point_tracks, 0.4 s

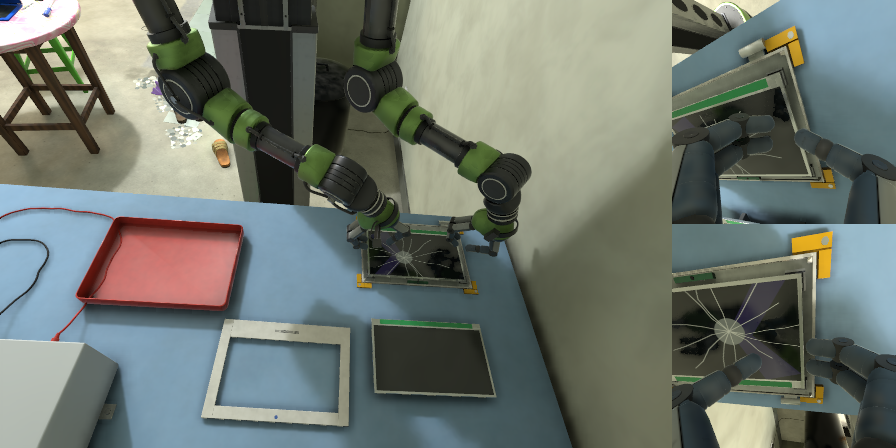R 99 49 824, 7 60 80, -100 3 6, 42, tips 0 -30 130, 12 29 130, -12 29 131. L 307 53 843, -34 46 82, 84 54 4, 19, tips 0 19 129, 12 -18 131, -12 -18 131. Base. Camera 712, 9 -59 -80
0: (377.4, 212.3, 0.728)
1: (388.7, 243.0, 0.822)
2: (362.9, 243.5, 0.826)
3: (0.000, -0.030, 0.130)
4: (0.012, 0.029, 0.130)
5: (-0.012, 0.029, 0.131)
10: (494.3, 222.0, 0.745)
11: (465.7, 248.7, 0.844)
12: (452.6, 240.2, 0.842)
13: (0.000, 0.019, 0.129)
14: (0.012, -0.018, 0.131)
15: (-0.012, -0.018, 0.131)
base: (0.000, 0.000, 0.000)

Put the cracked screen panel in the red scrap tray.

0: (376.6, 216.5, 0.740)
1: (387.9, 246.2, 0.834)
2: (362.5, 246.8, 0.838)
5: (-0.012, 0.028, 0.131)
10: (489.4, 226.0, 0.757)
11: (462.2, 252.0, 0.856)
12: (449.1, 243.6, 0.854)
14: (0.012, -0.017, 0.131)
15: (-0.012, -0.017, 0.131)
